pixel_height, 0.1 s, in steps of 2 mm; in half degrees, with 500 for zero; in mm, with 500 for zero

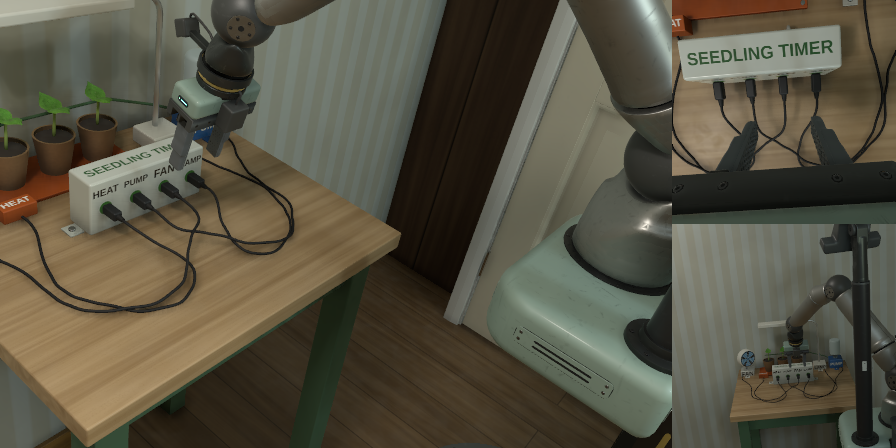R -104 481 835, -21 96 16, 63 0 77, 56. Camera 1390, 10 56 82, 98 -18 0

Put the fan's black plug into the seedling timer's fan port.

R209145465500500499506
